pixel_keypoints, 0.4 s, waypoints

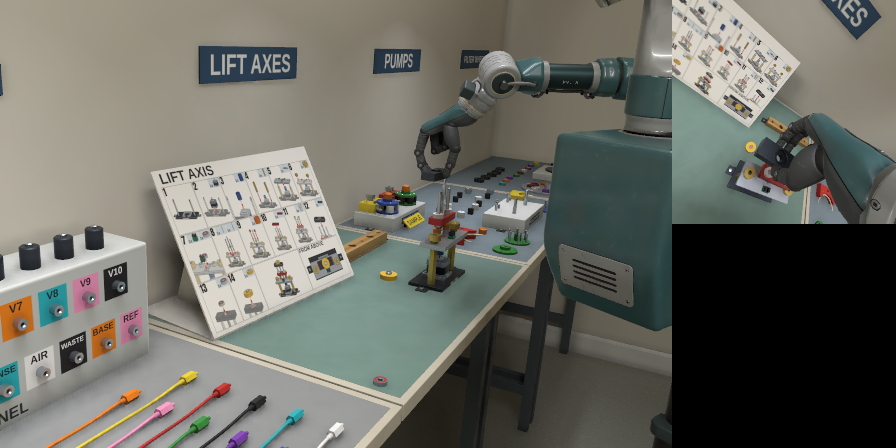R 201 -109 1354, -5 96 26, -83 -19 52, 26, tips 15 25 125, 24 66 125, 6 66 126, -10 43 56, -22 42 51. Base. Camera 504, 5 -96 -27

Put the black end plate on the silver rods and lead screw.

R615298528616386531603384524t500511498i500495499m500493498r500500500l501500500 B500500500
